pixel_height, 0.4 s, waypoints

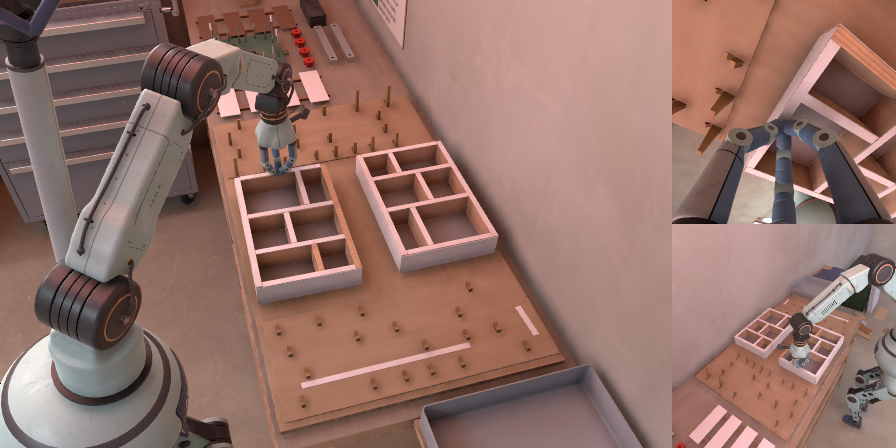R -140 994 1146, 0 100 0, 26 0 -97, 0, tips 0 -8 148, 6 3 148, -6 4 148. Base. Camera 1079, 0 72 70, 100 0 0

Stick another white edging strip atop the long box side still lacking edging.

R286176099500500500507t500494499i506504499m494503499 B500500500
